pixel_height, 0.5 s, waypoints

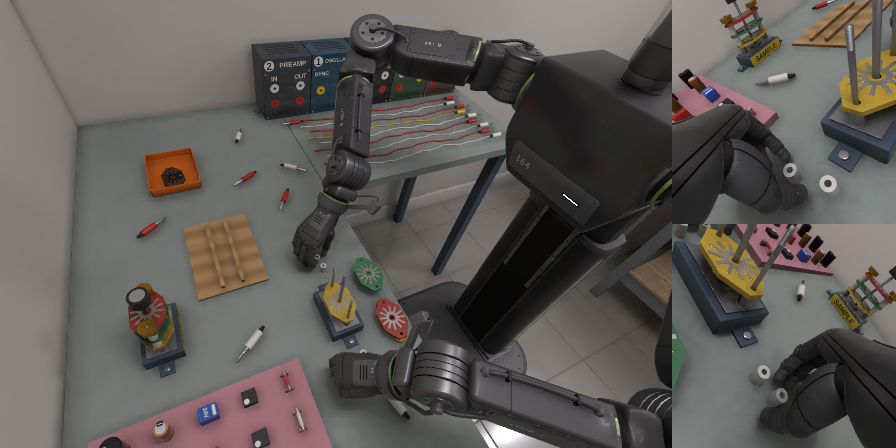R 16 601 452, 2 100 -2, -64 0 -77, 26, tips 13 20 105, 18 59 105, 4 58 105, -10 59 102, -23 61 92. L 78 601 221, 0 95 31, 100 0 -1, 15, tips 12 -20 105, 12 -59 106, 5 -37 62, -9 -33 55, -18 -33 50. Base. Camera 619, 7 73 68, 100 -9 0

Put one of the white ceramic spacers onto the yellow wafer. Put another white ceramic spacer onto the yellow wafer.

R317257017500500500485t500509500i500492500m500492500r500491500l500491500 L348366018500500500486t500490500i501513500m500500500r500500499l500500500 B500500500
